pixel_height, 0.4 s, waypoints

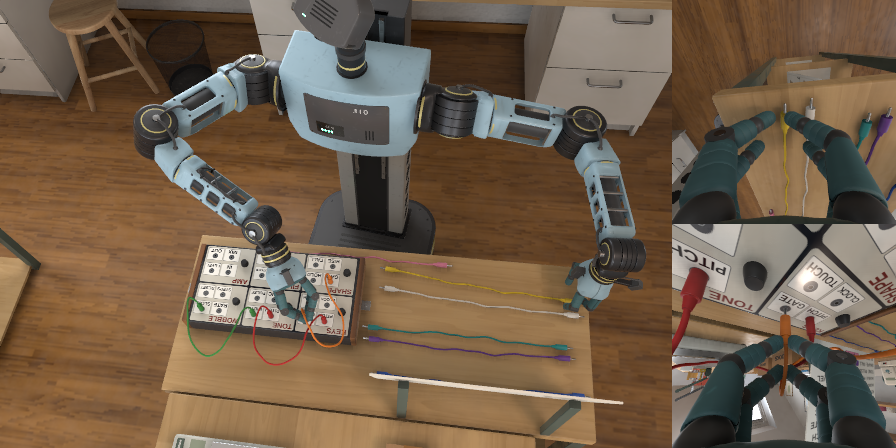R -167 1274 482, 33 69 -64, 89 -1 45, 1, tips 19 -7 131, 19 11 131, -19 6 130, -19 -5 130. L 441 1340 534, -12 99 3, -24 0 -97, 8, tips 18 8 131, 19 -17 131, -19 -30 131, -19 30 131. Base. Camera 1383, -7 87 48, 100 8 0

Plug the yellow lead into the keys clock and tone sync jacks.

R304315097500500500499t500509496i500486494m500489494r500511494 L575297027500500500492t500497500i500508500m500507500r500493500 B500500500
